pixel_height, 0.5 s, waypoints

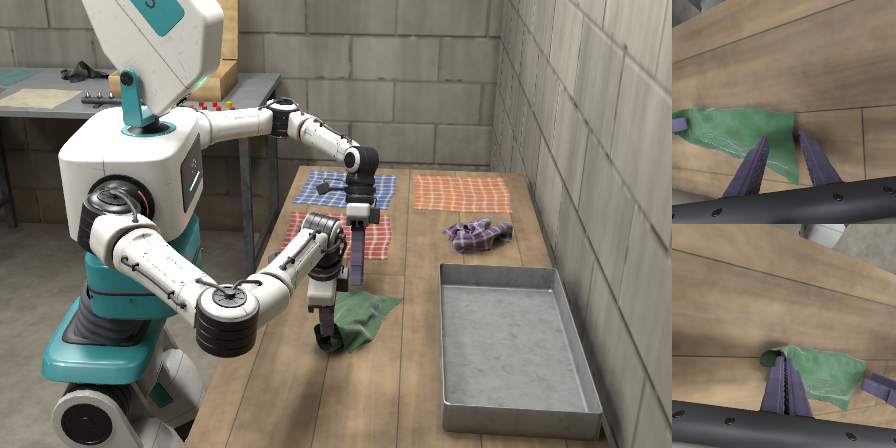R -17 824 1347, 3 94 34, 9 -34 93, 2. L 46 830 1560, -4 94 -35, 9 35 93, 48. Base. Camera 876, 0 41 91, 100 0 0

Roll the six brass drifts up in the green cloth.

R327326052500500500498 L355286026501500500500 B500500500
